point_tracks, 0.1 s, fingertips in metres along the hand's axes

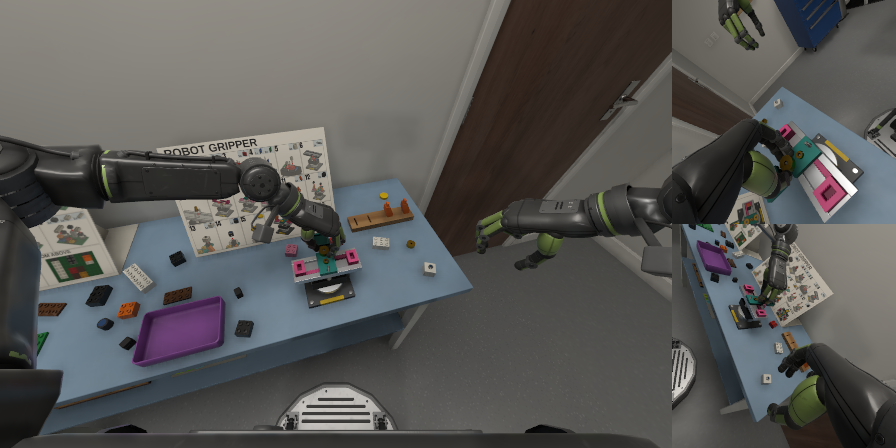R 301 55 432, 0 65 76, -77 -48 42, 48, tips 15 16 124, 24 78 125, 7 78 126, -10 40 66, -21 39 59. L -30 60 553, 0 66 75, -100 2 -2, 15, tips 8 -32 123, 25 -61 126, 6 -63 125, -10 -43 56, -22 -42 51. Base. Head 0 49. Camera 1403, 0 -66 -75
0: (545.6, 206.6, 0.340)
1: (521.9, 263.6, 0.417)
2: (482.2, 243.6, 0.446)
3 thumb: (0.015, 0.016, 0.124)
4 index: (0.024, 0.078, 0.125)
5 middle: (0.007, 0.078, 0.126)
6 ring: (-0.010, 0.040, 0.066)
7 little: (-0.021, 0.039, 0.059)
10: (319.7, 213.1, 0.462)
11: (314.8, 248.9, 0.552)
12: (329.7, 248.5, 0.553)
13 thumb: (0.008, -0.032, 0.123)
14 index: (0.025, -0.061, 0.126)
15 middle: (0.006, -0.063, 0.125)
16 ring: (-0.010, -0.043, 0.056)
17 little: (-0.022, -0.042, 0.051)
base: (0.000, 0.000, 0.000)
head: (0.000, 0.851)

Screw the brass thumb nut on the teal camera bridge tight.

0: (546.2, 206.7, 0.340)
1: (522.3, 263.7, 0.417)
2: (482.6, 243.7, 0.445)
5 middle: (0.007, 0.078, 0.125)
6 ring: (-0.010, 0.041, 0.066)
10: (320.0, 213.1, 0.463)
11: (313.8, 250.7, 0.550)
12: (330.8, 246.7, 0.558)
13 thumb: (0.011, -0.028, 0.123)
14 index: (0.025, -0.066, 0.126)
15 middle: (0.006, -0.067, 0.125)
17 little: (-0.021, -0.041, 0.052)
head: (-0.002, 0.850)
